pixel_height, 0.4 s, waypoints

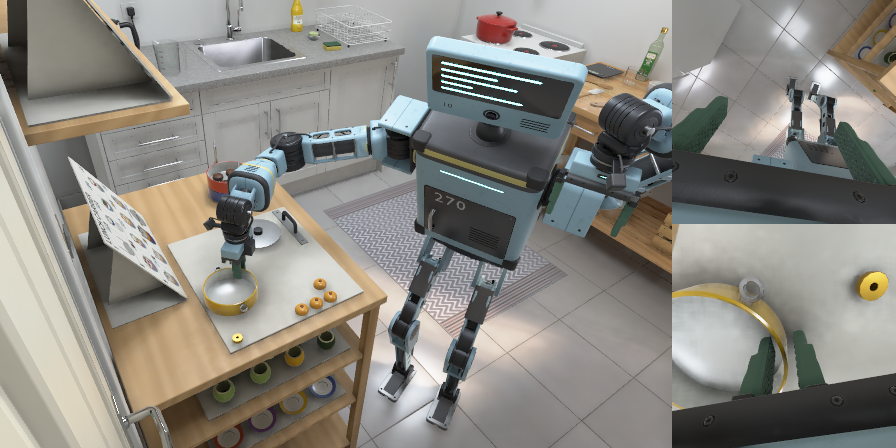R -213 931 960, 0 100 0, 20 0 98, 21. L 513 535 740, 0 100 0, -85 0 53, 110. Base. Camera 970, 4 62 79, 100 -6 0

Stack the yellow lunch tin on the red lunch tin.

R239270037500500500500 L582217435 B500500500
